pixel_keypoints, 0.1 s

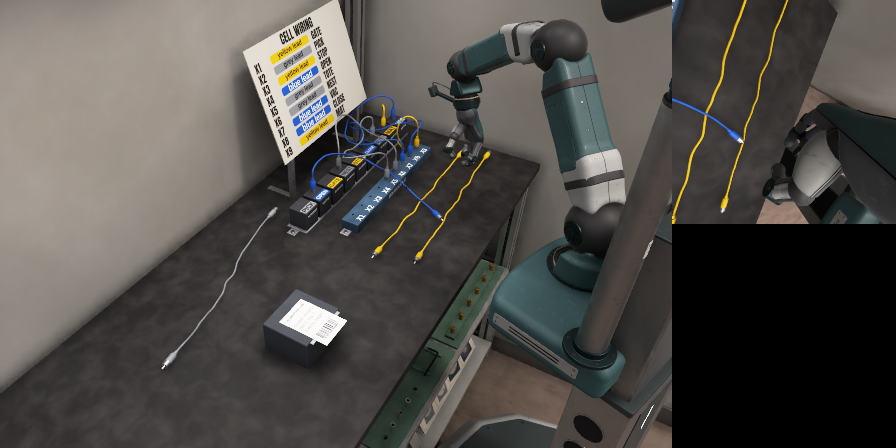R 302 -151 1559, -40 92 -4, 76 35 54, 17, tips 17 25 106, 17 70 108, 6 43 74. Base. Camera 1027, 0 -77 -63

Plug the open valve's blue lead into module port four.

R633353500607413502622424498t500500500i500500500m500500500 B500500500
